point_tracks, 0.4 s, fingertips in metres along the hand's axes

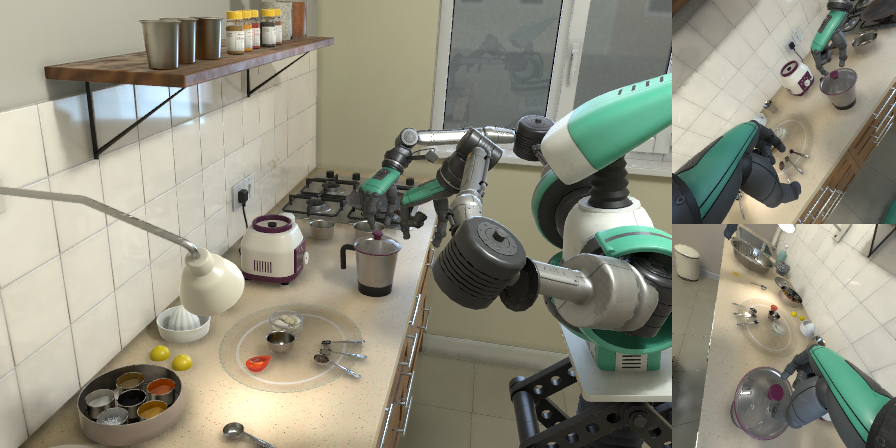R 110 -3 1516, 0 96 28, -75 18 -63, 21, tips 15 22 124, 15 72 126, 7 43 74, -10 41 65, -22 40 59. L 169 25 1200, -3 93 35, 82 22 -53, 32, tips 15 -15 125, 15 -79 126, 6 -43 74, -10 -40 66, -21 -39 60. Camera 1558, 2 -93 -36
0: (380.1, 174.7, 1.482)
1: (384.7, 220.4, 1.529)
2: (373.2, 223.4, 1.503)
3 thumb: (0.015, 0.022, 0.124)
4 index: (0.015, 0.072, 0.126)
5 middle: (0.007, 0.043, 0.074)
6 ring: (-0.010, 0.041, 0.065)
7 little: (-0.022, 0.040, 0.059)
10: (425.3, 177.4, 1.158)
11: (432.4, 238.8, 1.187)
12: (409.0, 232.7, 1.214)
13 thumb: (0.015, -0.015, 0.125)
14 index: (0.015, -0.079, 0.126)
15 middle: (0.006, -0.043, 0.074)
16 ring: (-0.010, -0.040, 0.066)
17 little: (-0.021, -0.039, 0.060)

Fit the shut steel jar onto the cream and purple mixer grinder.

0: (388.1, 167.8, 1.516)
1: (391.9, 215.7, 1.535)
2: (378.8, 215.5, 1.515)
4 index: (0.015, 0.072, 0.125)
5 middle: (0.007, 0.044, 0.074)
6 ring: (-0.010, 0.040, 0.066)
7 little: (-0.021, 0.040, 0.059)
10: (425.4, 177.3, 1.158)
11: (432.4, 238.7, 1.187)
12: (409.1, 232.7, 1.214)
15 middle: (0.006, -0.044, 0.074)
17 little: (-0.021, -0.039, 0.059)
